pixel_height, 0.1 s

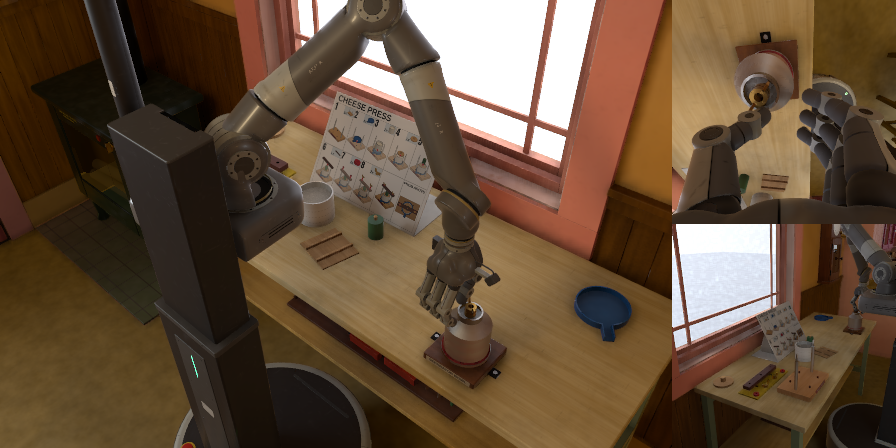R 204 1033 946, 0 100 0, -78 0 -62, 39, tips 0 -30 175, 30 31 178, 0 32 178, -30 31 178. Base. Camera 1219, -3 64 76, 100 5 0

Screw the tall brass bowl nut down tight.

R462301185500490500503t500497501i500500500m500500500 B500500500
